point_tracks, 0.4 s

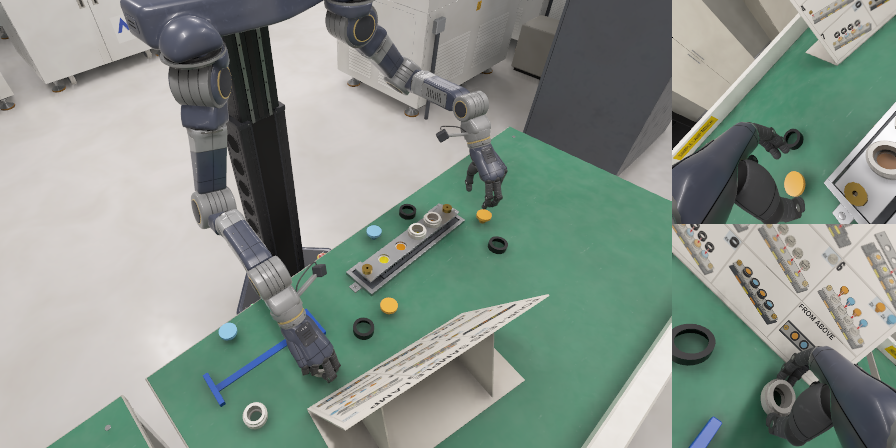R -35 300 942, 3 69 72, 67 52 -53, 41, tips 15 19 124, 24 76 125, 6 75 125, -10 40 60, -21 40 54. L 383 -77 1174, 3 69 72, -45 -64 63, 59, tips 15 -10 124, 24 -84 125, 6 -84 125, -10 -40 66, -21 -39 59. Base. Camera 906, -3 -69 -72
0: (315.1, 333.5, 0.855)
1: (309.6, 352.3, 0.958)
2: (328.0, 371.9, 0.925)
3: (0.015, 0.019, 0.124)
4: (0.024, 0.076, 0.125)
5: (0.006, 0.075, 0.125)
6: (-0.010, 0.040, 0.060)
7: (-0.021, 0.040, 0.054)
10: (487.3, 158.9, 1.088)
11: (468.1, 186.0, 1.199)
12: (487.1, 203.4, 1.149)
13: (0.015, -0.010, 0.124)
14: (0.024, -0.084, 0.125)
15: (0.006, -0.084, 0.125)
16: (-0.010, -0.040, 0.066)
17: (-0.021, -0.039, 0.059)
base: (0.000, 0.000, 0.000)

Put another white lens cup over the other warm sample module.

0: (315.5, 321.5, 0.834)
1: (312.1, 344.2, 0.933)
2: (326.4, 359.2, 0.908)
3: (0.016, 0.039, 0.119)
4: (0.023, 0.064, 0.123)
5: (0.006, 0.065, 0.122)
6: (-0.009, 0.041, 0.057)
7: (-0.021, 0.041, 0.052)
10: (487.3, 158.9, 1.088)
11: (468.1, 186.0, 1.199)
12: (487.2, 203.4, 1.149)
16: (-0.010, -0.041, 0.065)
